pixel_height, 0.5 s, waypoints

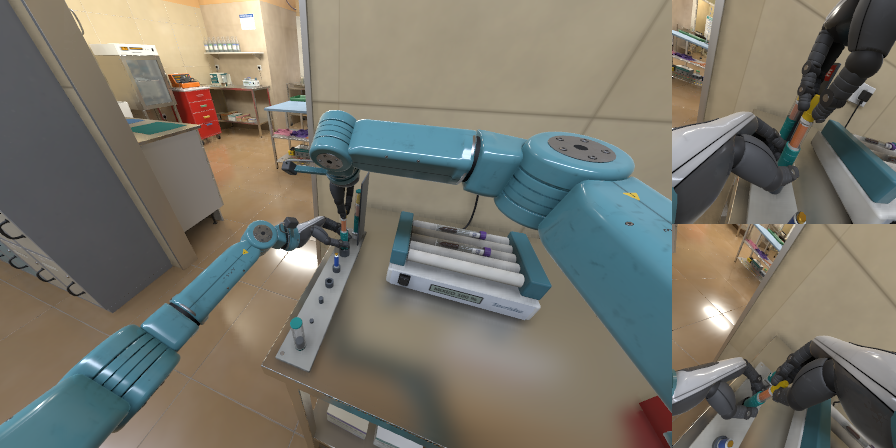R 16 298 455, 0 100 0, 30 0 95, 3, tips 11 38 124, 23 52 124, 8 59 127. L 25 390 454, 90 42 -13, -15 0 -99, 11, tips 15 -34 124, 21 -58 125, 4 -62 125. Base. Head -10 36. Camera 448, 0 59 80, 100 0 0

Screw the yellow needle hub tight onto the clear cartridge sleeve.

R342211150499394500509t501494500i500507500m500506500 L342239058500499500489t501492498i499505499m500509496 B500500500
